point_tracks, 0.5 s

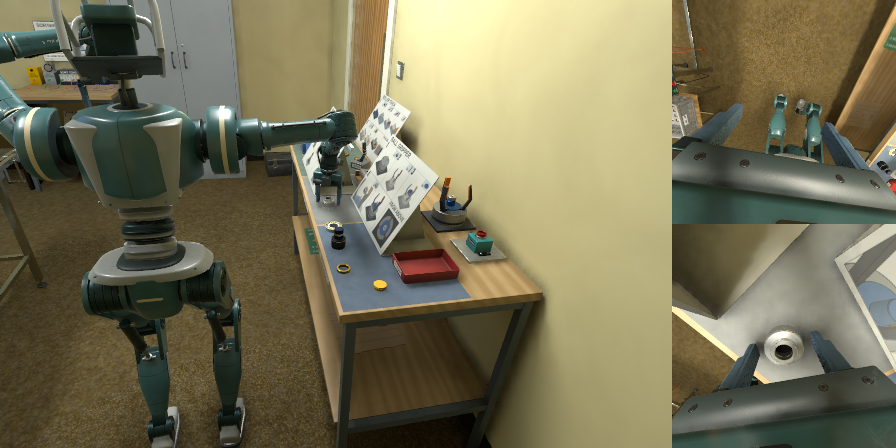R -30 -93 1501, -3 87 50, 96 17 -22, 73. L -737 -383 1247, -3 87 50, 98 -7 18, 110. Base. Camera 684, 3 -87 -50
0: (328.0, 170.7, 1.442)
1: (316.0, 197.5, 1.512)
2: (338.6, 201.1, 1.491)
10: (98.2, 65.8, 1.187)
11: (129.8, 105.1, 1.259)
12: (86.2, 105.5, 1.235)
base: (0.000, 0.000, 0.000)

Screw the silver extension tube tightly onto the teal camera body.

0: (328.0, 170.6, 1.441)
1: (317.5, 197.7, 1.510)
2: (337.2, 200.8, 1.492)
